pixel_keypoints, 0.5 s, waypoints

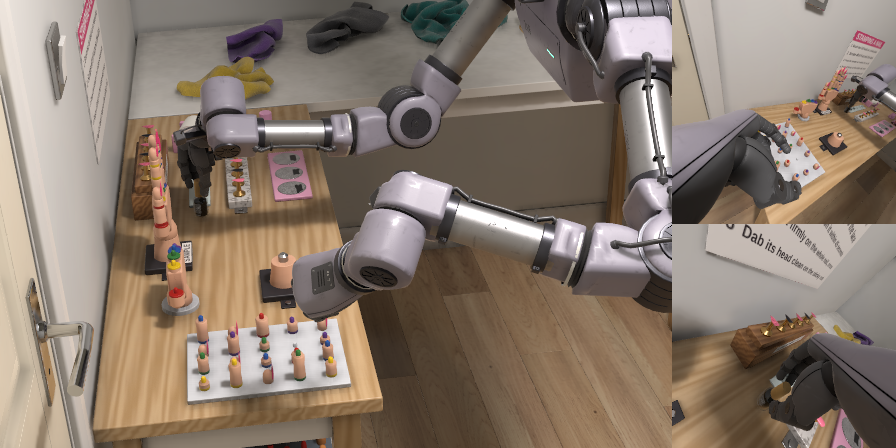R -250 -71 2031, 3 87 49, -53 -40 75, 29, tips 15 25 124, 22 69 126, 5 69 125, -11 41 63, -27 38 57. L 1 81 1472, 23 27 94, 97 -12 -21, 23, tips 15 -20 125, 23 -73 125, 5 -43 74, -11 -40 66, -27 -38 59. Base. Camera 949, -5 -88 -47

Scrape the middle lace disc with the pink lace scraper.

R368313511380409512367398508t500504500i500495500m500495500r500500502l500499502 L477558500517586499482593500t499500499i500500500m500500500r500500500l500500500 B500500500
